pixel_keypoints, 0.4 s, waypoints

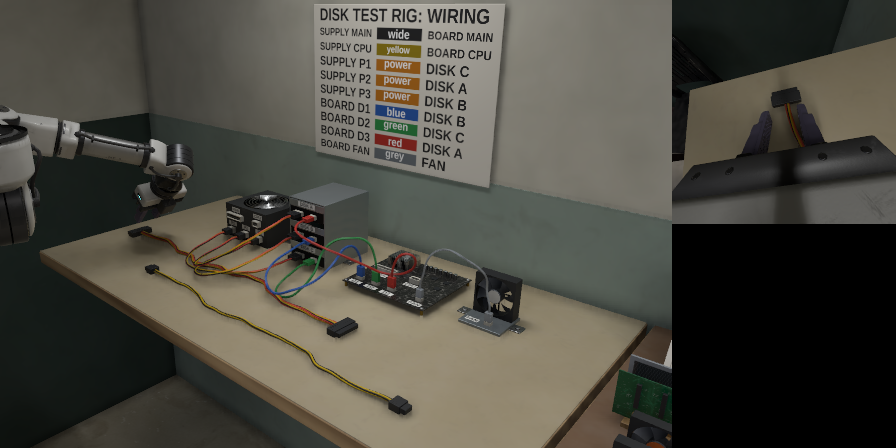R -462 -22 1479, -52 51 69, 68 -25 69, 36. Base. Camera 549, 0 -94 -34

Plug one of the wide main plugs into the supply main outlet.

R329452504303496503322488503 B500500500
